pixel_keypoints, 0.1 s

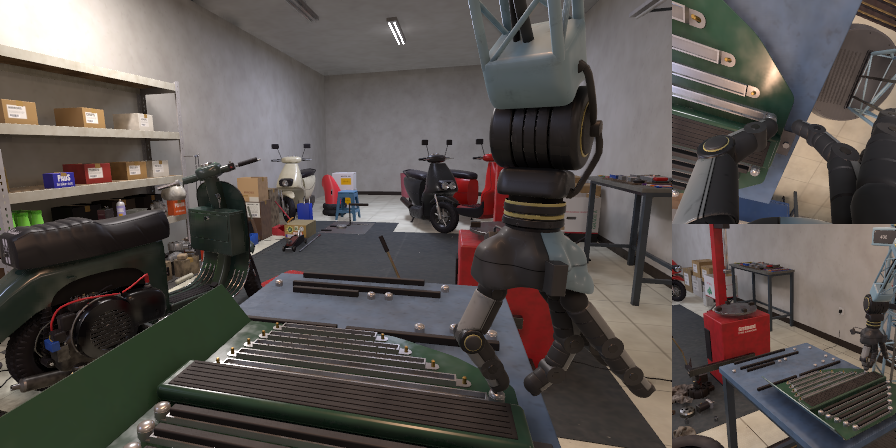R 209 175 466, -1 98 19, 100 1 -1, 18, tips 0 -21 174, 30 122 159, 0 21 178, -30 120 161. Camera 1142, -2 -98 -18

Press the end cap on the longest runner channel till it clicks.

R687579503660727502698726502t500493505i500504496m500500500r500505496
